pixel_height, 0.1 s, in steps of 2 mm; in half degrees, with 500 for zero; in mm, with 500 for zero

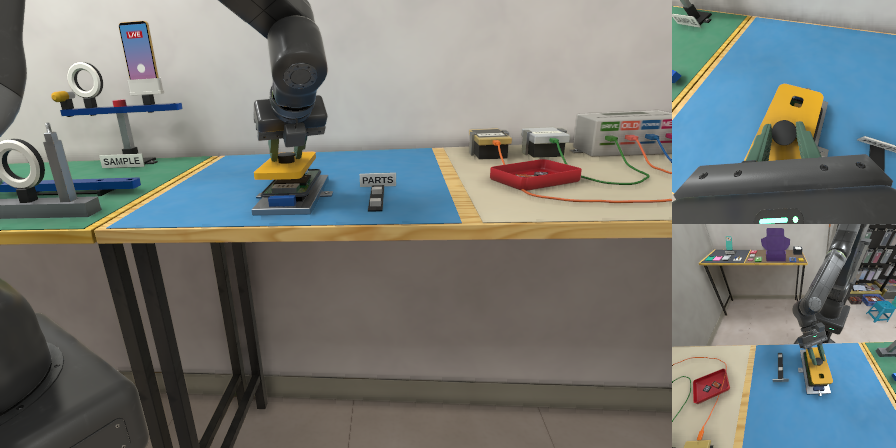R -100 155 806, -21 71 67, 96 1 29, 33. Camera 1100, -2 35 94, 100 6 0

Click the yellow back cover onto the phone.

R290157468500500500467
